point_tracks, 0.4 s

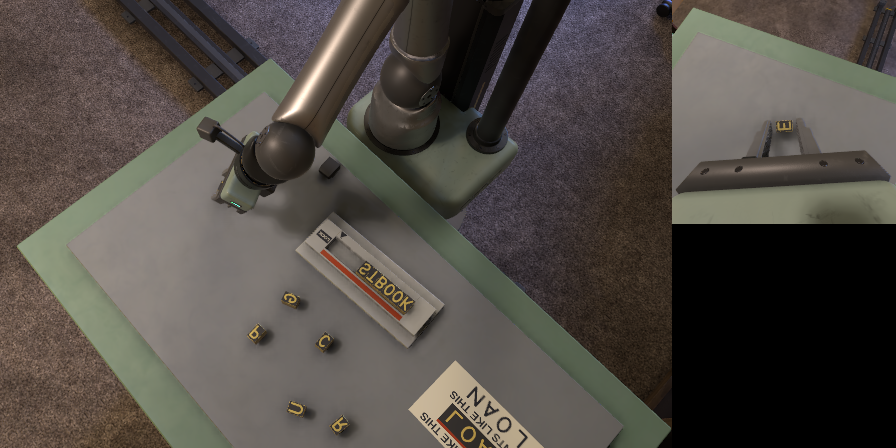R -181 -62 932, -52 15 84, 31 -88 35, 34. Base. Camera 1747, 0 -37 -93
0: (253.1, 167.7, 0.831)
1: (217.5, 199.3, 0.923)
2: (230.2, 170.6, 0.942)
base: (0.000, 0.000, 0.000)

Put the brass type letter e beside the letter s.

0: (253.5, 169.2, 0.836)
1: (218.0, 200.5, 0.928)
2: (230.7, 172.0, 0.946)
